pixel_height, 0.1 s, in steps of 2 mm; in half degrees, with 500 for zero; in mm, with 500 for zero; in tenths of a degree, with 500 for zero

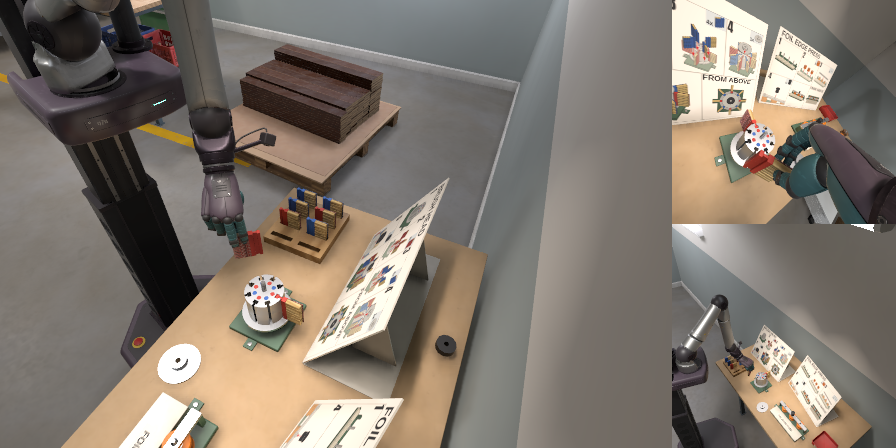R -184 572 532, 1 100 -1, 22 -1 -98, 7, tips 15 36 124, 25 57 126, 7 58 125, -10 43 56, -22 42 51. Base. Camera 1625, 2 71 71, 100 -3 0

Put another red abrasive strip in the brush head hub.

R233242526500538499493t503521492i497489496m499489495r500500500l501499500
